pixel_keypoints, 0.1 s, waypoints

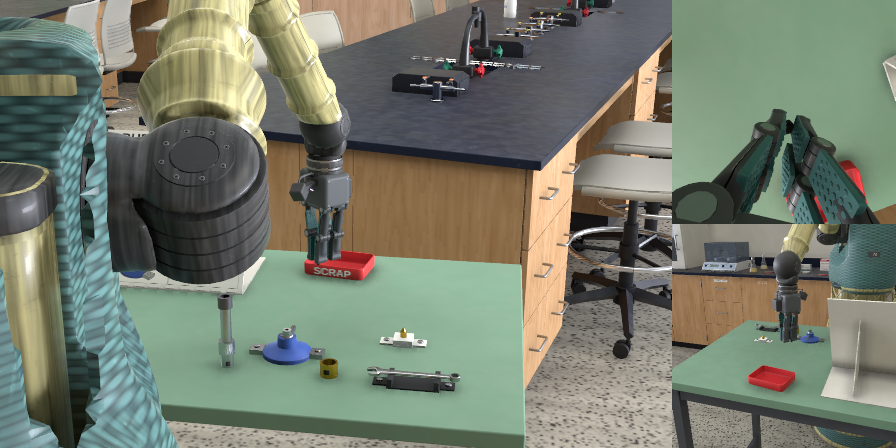R -21 47 1783, -1 95 31, -59 -26 77, 9. Camera 1575, 0 -95 -32

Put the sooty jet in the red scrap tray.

R496426542500522543493516540
